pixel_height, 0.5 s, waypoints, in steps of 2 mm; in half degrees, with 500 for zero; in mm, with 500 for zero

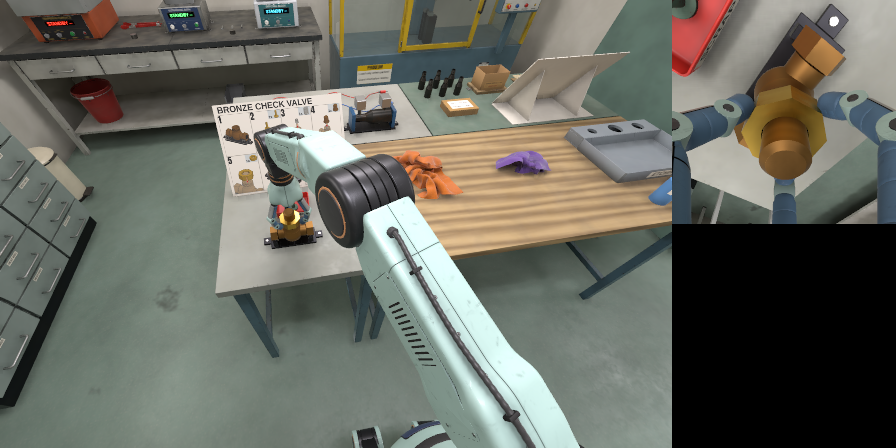R -134 634 541, 1 100 0, 28 -1 -96, 55, tips 0 -33 147, 31 18 147, -32 19 147. Camera 1534, 0 77 63, 100 0 0

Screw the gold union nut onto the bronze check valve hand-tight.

R289217450500583500481t500535482i459477473m541476475
